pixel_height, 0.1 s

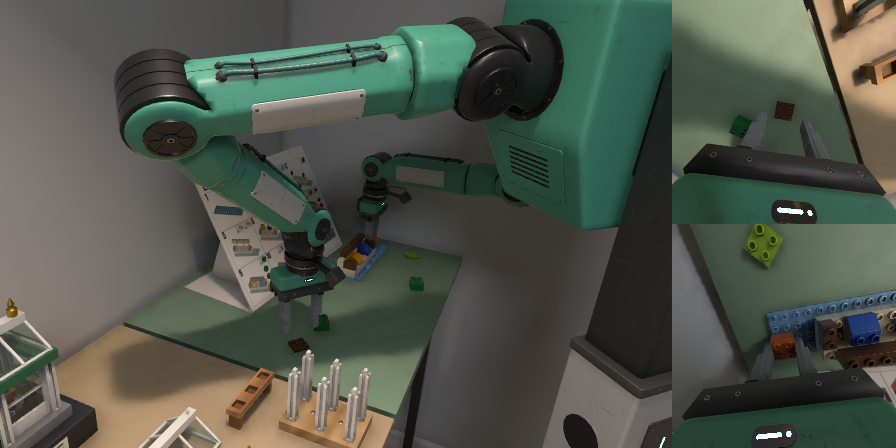R 140 580 1321, 0 100 0, -39 0 -92, 31. L -28 554 833, 1 100 0, -86 1 -50, 50. Base. Camera 608, 3 38 92, 100 -7 0

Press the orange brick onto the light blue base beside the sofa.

R369237027500500500490 L299322054 B500500500
